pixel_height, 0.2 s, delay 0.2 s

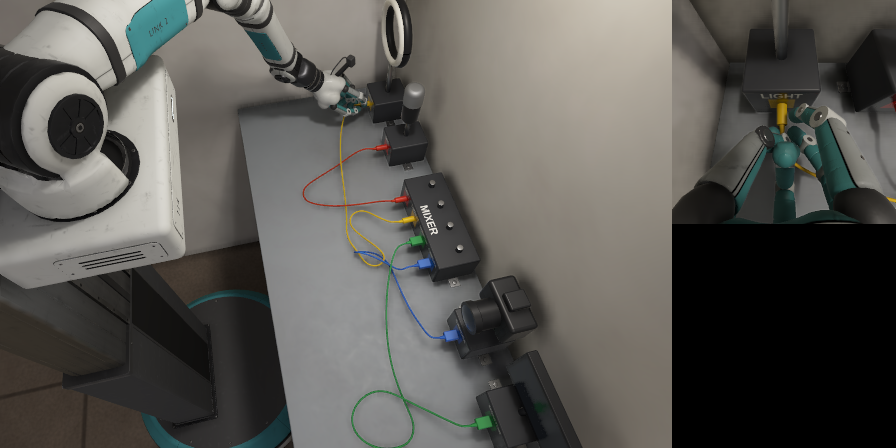R 57 888 906, 71 68 16, -40 59 -70, 17, tips 0 16 124, 22 -8 149, 7 10 148, 13 -17 91, -13 -4 147. Base. Camera 936, 0 87 50, 100 0 0

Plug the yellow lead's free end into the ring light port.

R355103049500500500496t500503497i496501498m494493497r500500502l512503496 B500500500
